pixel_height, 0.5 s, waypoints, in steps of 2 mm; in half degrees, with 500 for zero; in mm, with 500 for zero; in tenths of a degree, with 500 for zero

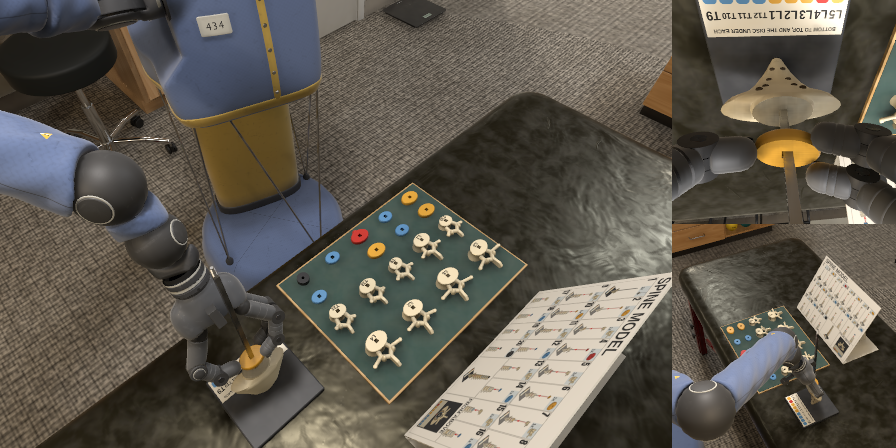R -156 724 281, 36 89 -27, 77 -11 63, 34, tips 0 -30 158, 15 27 159, -15 27 159. Base. Camera 1551, -2 79 61, 100 3 0

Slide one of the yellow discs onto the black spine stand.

R254365398500500499485t500503499i500497499m500499499 B500500500
